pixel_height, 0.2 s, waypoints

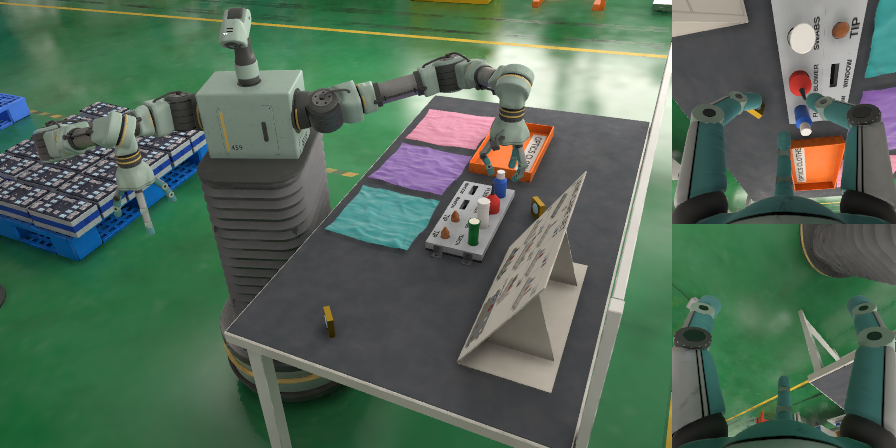R -562 824 1265, 0 100 0, 99 0 -17, 142, tips 0 -82 147, 71 41 147, -71 41 147. L 371 822 1341, -1 100 0, -99 -1 11, 58, tips 0 37 146, 32 -18 147, -32 -18 147. Base. Camera 990, -5 58 81, 100 9 0

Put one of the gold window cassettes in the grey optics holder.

R146212166500500500500 L528167165500480499501t500500500i500500500m500500500 B500500500
